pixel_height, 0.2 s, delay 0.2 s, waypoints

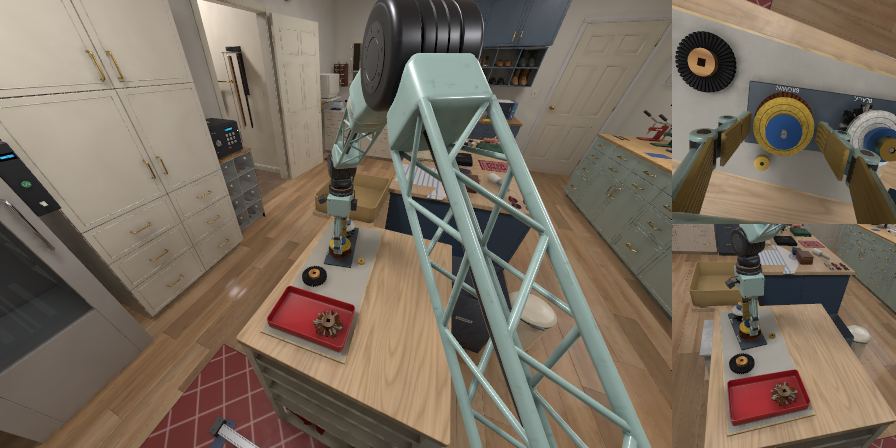R 19 625 735, 0 100 1, 20 -1 98, 100. Camera 719, 0 59 81, 100 0 0

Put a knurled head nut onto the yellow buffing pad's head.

R340231143499501501500
